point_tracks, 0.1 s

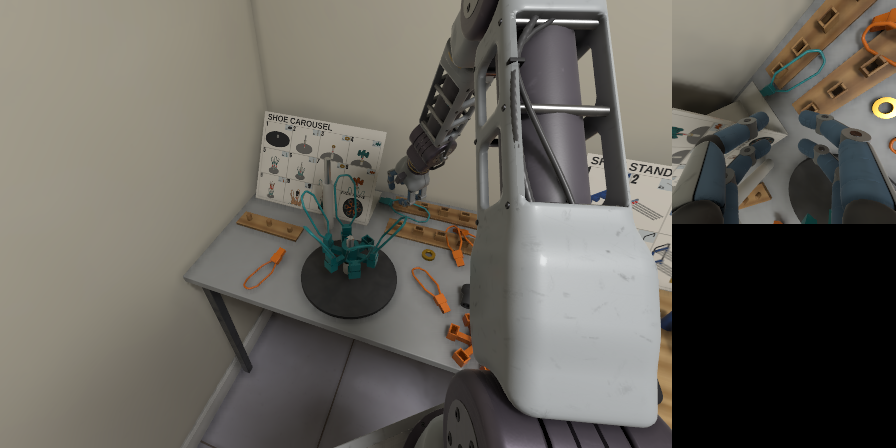R 192 -96 920, -6 32 95, 49 84 -25, 33, tips 18 -24 146, 18 25 147, -18 24 146, -18 -24 147. Base. Head -19 44. Camera 698, 0 -72 -69
0: (413.7, 169.8, 0.806)
1: (396.7, 182.3, 0.926)
2: (406.5, 197.0, 0.913)
3: (0.018, -0.024, 0.146)
4: (0.018, 0.025, 0.147)
5: (-0.018, 0.024, 0.146)
6: (-0.018, -0.024, 0.147)
base: (0.000, 0.000, 0.000)
head: (-0.330, 0.768)

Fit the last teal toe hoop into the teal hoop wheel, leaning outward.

0: (416.7, 172.4, 0.827)
1: (398.5, 183.4, 0.947)
2: (405.4, 199.0, 0.934)
4: (0.018, 0.024, 0.146)
5: (-0.018, 0.025, 0.146)
6: (-0.018, -0.024, 0.146)
